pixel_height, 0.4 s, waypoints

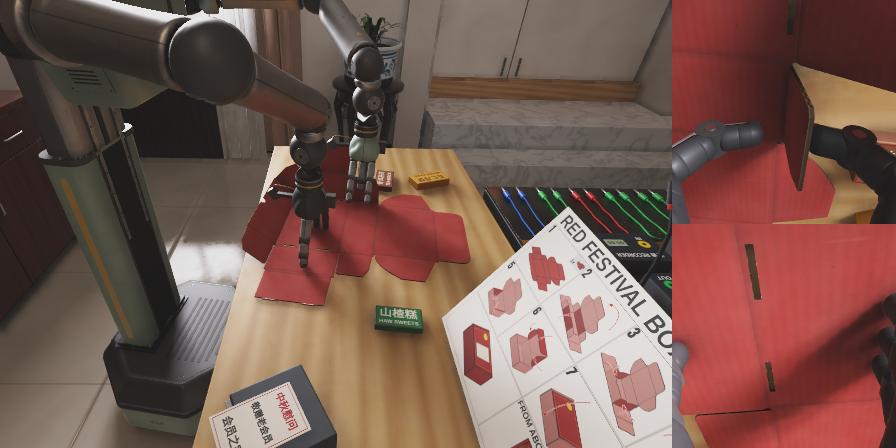R -45 569 730, 1 100 2, 16 -2 99, 126, tips 0 -76 144, 23 71 147, 0 71 147, -23 71 147. L 84 533 925, -1 100 -6, 16 6 99, 25, tips 0 22 129, 23 -102 130, 0 -20 130, -23 -102 130. Base. Camera 586, 1 58 81, 100 -3 0

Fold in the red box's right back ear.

R309245000499500500488t500504501i500500500m500499500r500499500 L361187051501500500490t500495500i500499500m500505500r500499499 B500500500
